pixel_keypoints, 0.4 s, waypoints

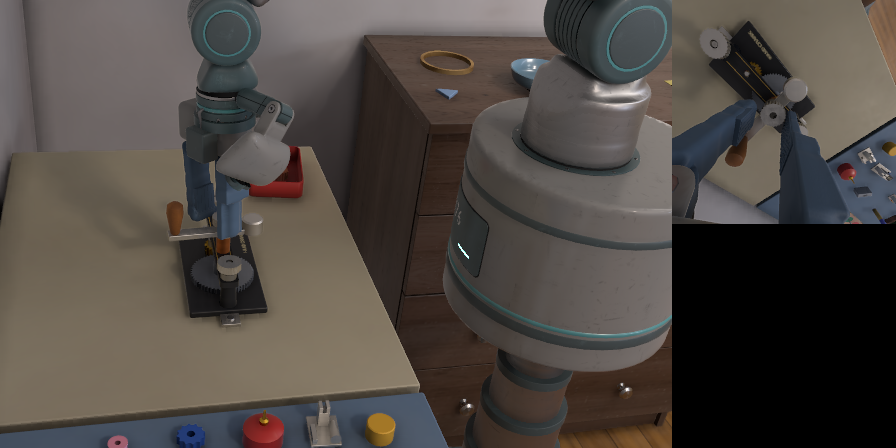R -133 1 1030, -5 87 48, 73 36 -58, 35. Base. Camera 652, 10 -85 -52

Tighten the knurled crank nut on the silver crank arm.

R388363502379491496402506508
